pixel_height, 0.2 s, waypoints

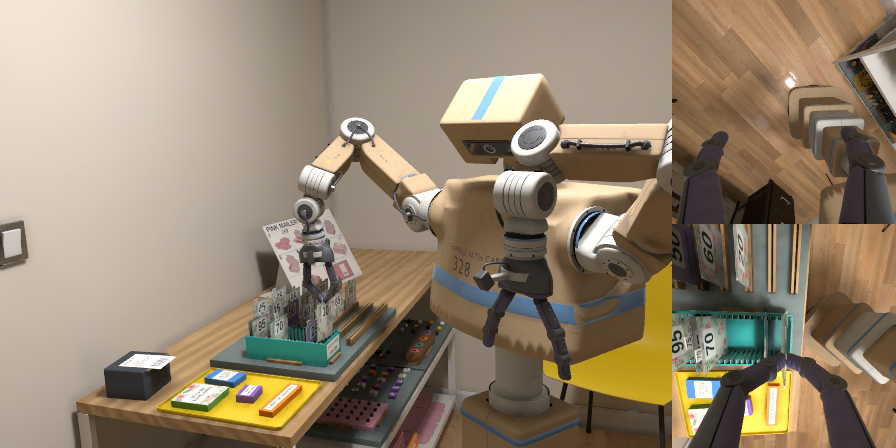R -56 472 1560, 9 100 4, 92 -7 -38, 0, tips 0 -4 145, 0 7 145. L 260 363 875, 0 100 0, -49 0 87, 126, tips 0 75 146, 0 -74 147. Base. Camera 659, -1 18 98, 100 5 0

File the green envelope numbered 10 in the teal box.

R320303173510500496500t500523486i500465475 L523352295500500500500 B500500500
